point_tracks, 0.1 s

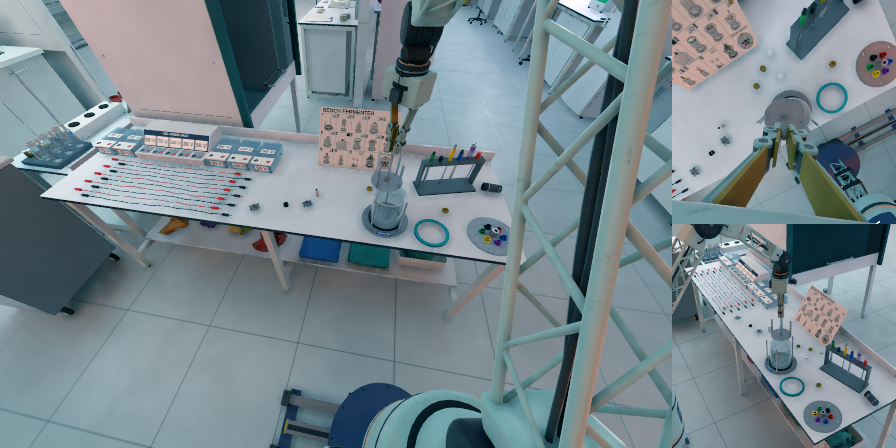R 204 -270 852, -1 62 79, 68 58 -45, 11. Base. Camera 865, 0 -63 -78
0: (400.9, 112.1, 0.758)
1: (390.0, 143.7, 0.859)
2: (396.9, 147.5, 0.845)
base: (0.000, 0.000, 0.000)

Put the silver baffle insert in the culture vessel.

0: (405.8, 119.5, 0.760)
1: (395.9, 151.1, 0.858)
2: (400.4, 153.7, 0.849)
